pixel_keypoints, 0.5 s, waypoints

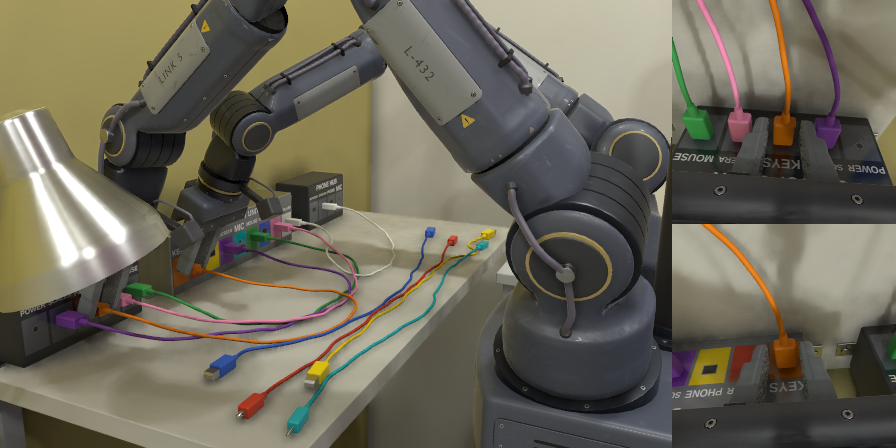R -206 54 974, -38 83 41, -46 22 -86, 27. L -286 94 817, -35 85 40, -45 22 -86, 27. Base. Camera 345, 0 -97 -25

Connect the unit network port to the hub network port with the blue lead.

R410411512402510518377519525 L303451491263593478285575483
